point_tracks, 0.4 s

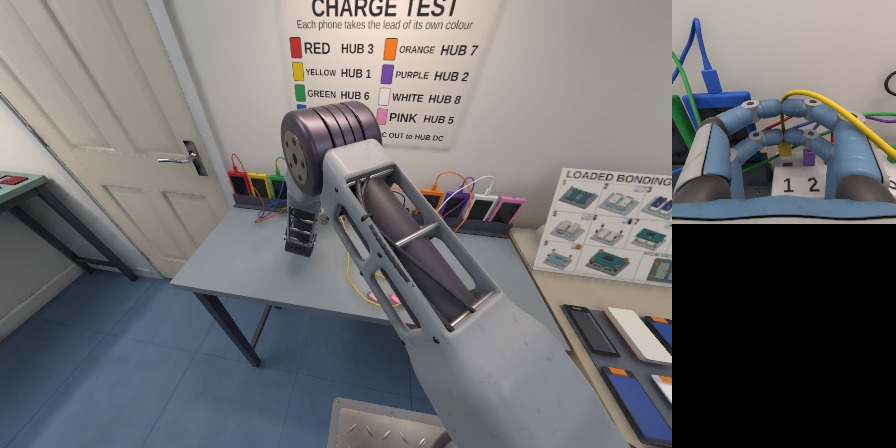R -56 -129 806, 17 -71 68, 99 13 -11, 0, tips 19 -9 131, 18 6 131, -18 7 131, -18 -9 131. Base. Head 9 42. Camera 1415, 0 -74 -67
0: (311.4, 209.8, 0.725)
1: (316.7, 187.0, 0.807)
2: (322.2, 187.6, 0.805)
3: (0.019, -0.009, 0.131)
4: (0.018, 0.006, 0.131)
5: (-0.018, 0.007, 0.131)
6: (-0.018, -0.009, 0.131)
base: (0.000, 0.000, 0.000)
head: (0.151, 0.740)

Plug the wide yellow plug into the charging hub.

0: (311.3, 210.0, 0.726)
1: (316.7, 187.2, 0.808)
2: (322.1, 187.8, 0.806)
3: (0.019, -0.005, 0.128)
4: (0.018, 0.000, 0.127)
5: (-0.018, 0.002, 0.128)
6: (-0.018, -0.003, 0.128)
head: (0.150, 0.740)
